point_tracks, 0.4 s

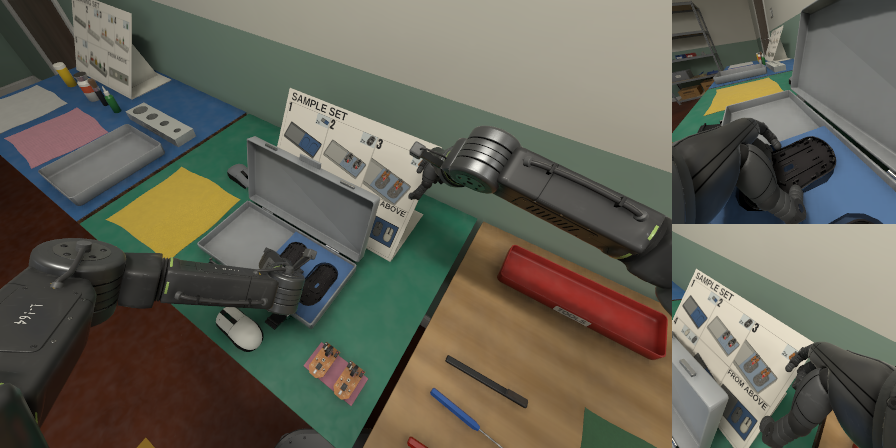R 158 -81 611, -35 46 81, 35 -74 57, 42, tips 13 2 100, 13 77 100, 5 37 62, -8 34 55, -18 33 50. L -119 94 762, 29 17 94, 82 47 -33, 34, tips 13 -7 95, 13 -71 95, 5 -38 53, -8 -36 47, -18 -35 43. Base. Head 0 52. Camera 683, 0 -61 -79
0: (455.9, 140.4, 0.514)
1: (411.7, 192.6, 0.593)
2: (418.1, 171.6, 0.629)
3: (0.013, 0.002, 0.100)
4: (0.013, 0.077, 0.100)
5: (0.005, 0.037, 0.062)
6: (-0.008, 0.034, 0.055)
7: (-0.018, 0.033, 0.050)
10: (262.0, 258.4, 0.649)
11: (295.3, 266.9, 0.753)
12: (278.5, 255.7, 0.771)
13: (0.013, -0.007, 0.095)
14: (0.013, -0.071, 0.095)
15: (0.005, -0.038, 0.053)
16: (-0.008, -0.036, 0.047)
17: (-0.018, -0.035, 0.043)
base: (0.000, 0.000, 0.000)
head: (0.000, 0.909)

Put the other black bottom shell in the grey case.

0: (455.8, 140.4, 0.514)
1: (411.7, 192.5, 0.593)
2: (418.0, 171.6, 0.629)
4: (0.013, 0.076, 0.101)
5: (0.006, 0.037, 0.061)
6: (-0.008, 0.034, 0.056)
7: (-0.018, 0.033, 0.049)
10: (260.8, 260.9, 0.649)
11: (291.9, 267.5, 0.755)
12: (279.7, 259.3, 0.768)
13: (0.012, -0.014, 0.094)
14: (0.014, -0.063, 0.093)
head: (-0.002, 0.909)
